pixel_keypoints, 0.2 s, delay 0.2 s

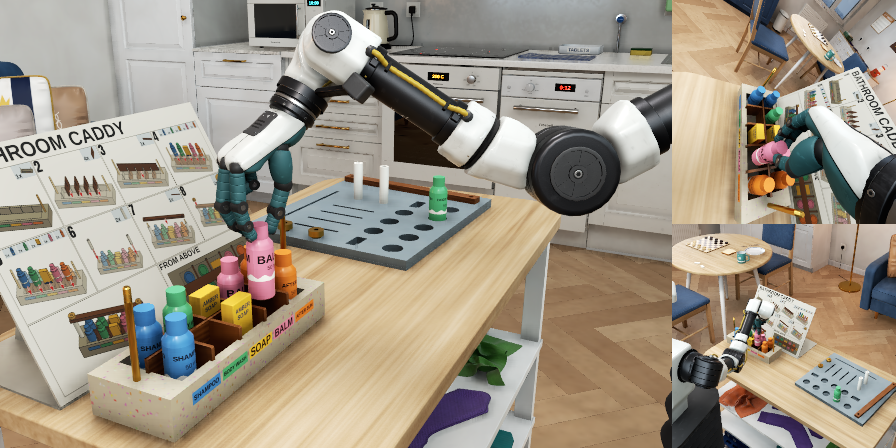R -95 2 834, -1 95 30, -85 15 -51, 13, tips 14 31 124, 25 60 126, 6 58 125, -10 43 56, -22 42 51. Base. Camera 429, -1 -95 -32

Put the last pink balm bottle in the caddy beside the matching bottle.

R421410517429551512414556520t504514496i497489496m500496498r500500500l501499500 B500500500
